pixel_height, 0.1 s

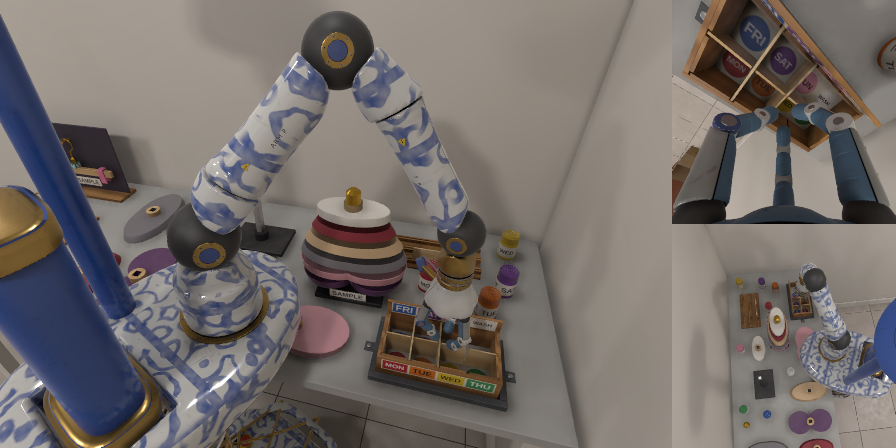R 200 635 490, 4 100 0, 100 -4 -7, 21, tips 0 -16 146, 17 9 147, -17 9 147. Base. Camera 740, -1 60 80, 100 2 0

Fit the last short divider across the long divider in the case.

R450317119500481500496i497499499m502499499 B500500500
